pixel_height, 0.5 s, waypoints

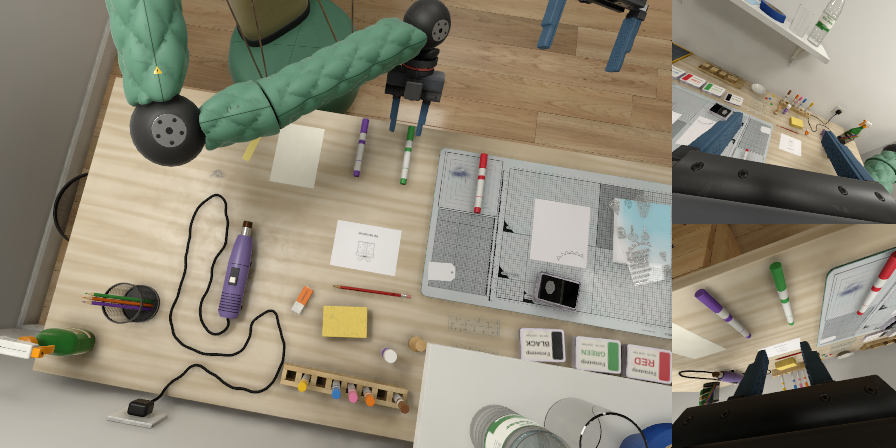R 147 925 385, -9 74 -66, 98 -7 -21, 45. L 353 608 369, -25 39 -89, -95 -28 15, 110. Camera 1038, 0 98 19, 100 0 0

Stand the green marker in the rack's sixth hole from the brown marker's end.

R414121071503495507500 L581050430500500500500
